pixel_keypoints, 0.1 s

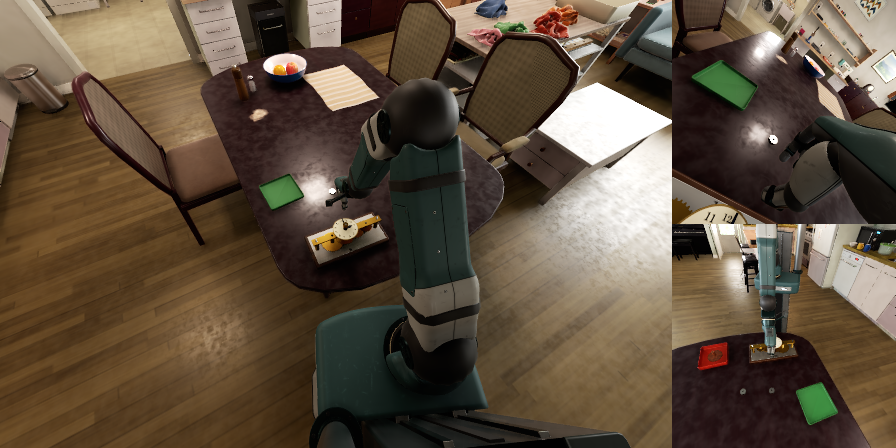R 21 -82 920, 0 54 84, -25 -82 52, 24, tips 15 20 125, 15 75 126, 6 43 74. Base. Camera 863, 0 -54 -84

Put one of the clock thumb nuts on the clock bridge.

R503421552504462548502448546t500500500i500500500m500500500 B500500500
